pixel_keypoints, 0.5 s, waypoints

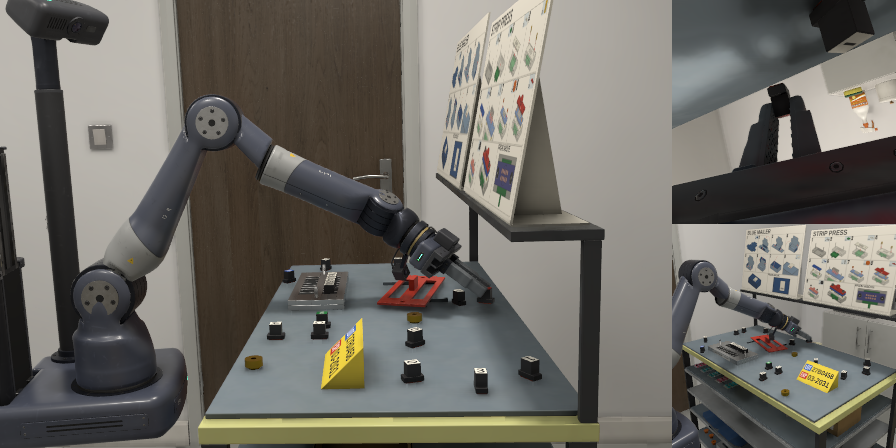R 250 110 1146, 76 58 -29, 45 -15 88, 14. Base. Camera 342, -4 -99 -15

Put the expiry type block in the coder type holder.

R558483547599549541607544533 B500500500
